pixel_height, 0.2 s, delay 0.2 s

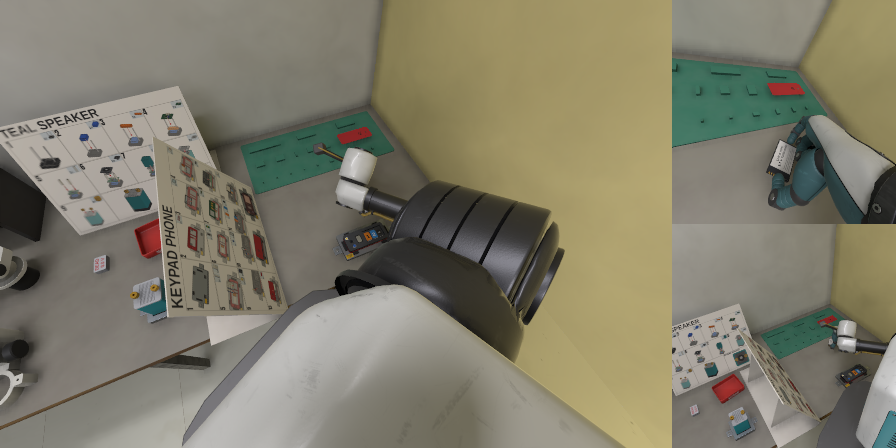R 32 646 535, -22 97 8, 36 1 93, 32, tips 16 15 108, 16 78 108, 7 44 64, -10 42 57, -22 41 52. Base. Head -50 60. Camera 684, 0 87 50, 100 0 0

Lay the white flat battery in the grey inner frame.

R356197037499537499484t500505499i501495499m500500500r500500500l501499501 B500500500 E500500
